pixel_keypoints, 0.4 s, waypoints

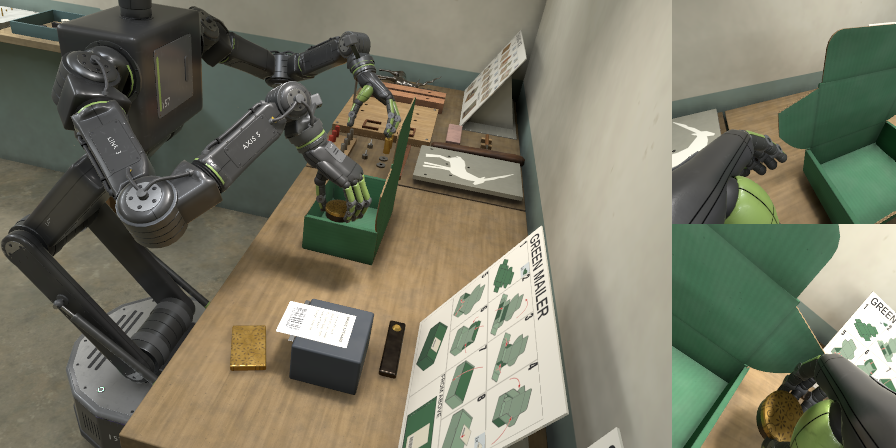R 6 -30 1044, -8 84 54, 96 21 -19, 45, tips 15 18 124, 21 79 126, 4 78 125, -12 71 121, -28 74 109. L 83 -241 1350, -30 95 -2, -93 -28 25, 80, tips 15 1 124, 21 -94 125, 4 -94 125, -12 -94 122, -27 -96 107. Base. Camera 1507, 10 -84 -54

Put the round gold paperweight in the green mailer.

R526344618509420610532427613t502526493i499485498m501490498r500499500l500500500 L547285501514346500551360500t500500500i500500500m500500500r500500500l500500500 B500500500
